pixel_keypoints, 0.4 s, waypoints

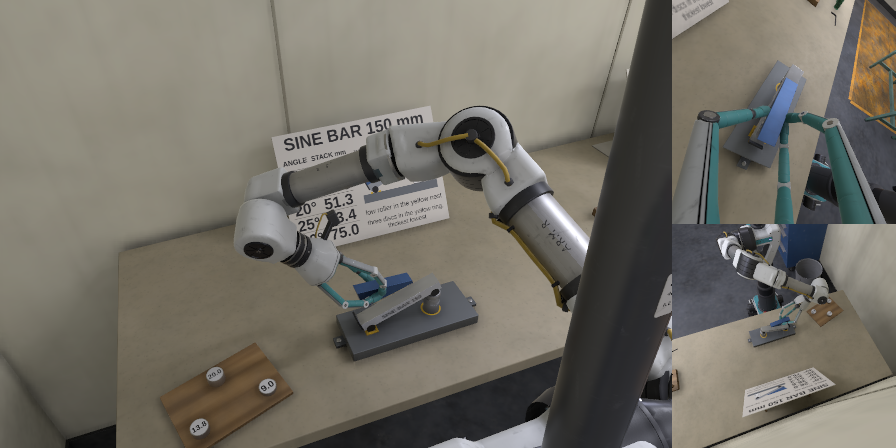R 81 132 985, 70 41 59, 32 55 -77, 12, tips 0 -29 198, 3 2 200, -4 2 200. Camera 853, -6 -78 -62

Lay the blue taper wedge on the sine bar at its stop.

R490596525530608531542641505t500530490i459476474m541476474
